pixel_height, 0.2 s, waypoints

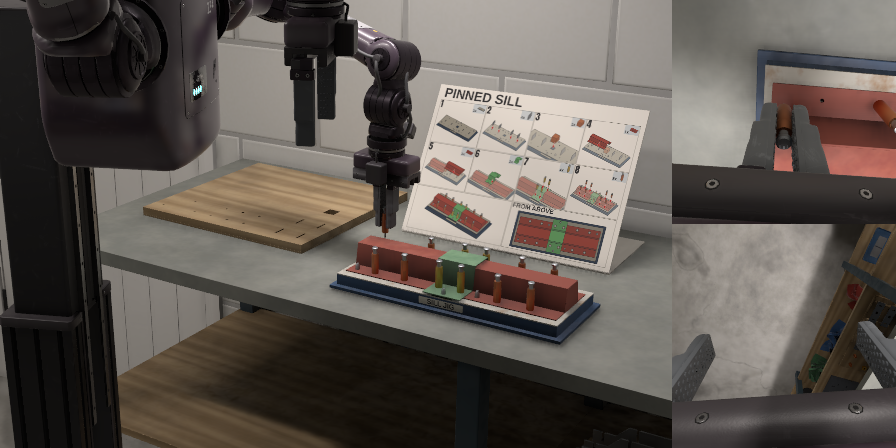R -24 312 1226, 0 100 0, 18 0 98, 110. L 84 655 1868, -1 100 0, 83 1 -55, 11. Base. Camera 746, 0 33 94, 100 1 0

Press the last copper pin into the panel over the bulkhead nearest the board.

R315120434500500500500 L397226085500500499489 B500500500
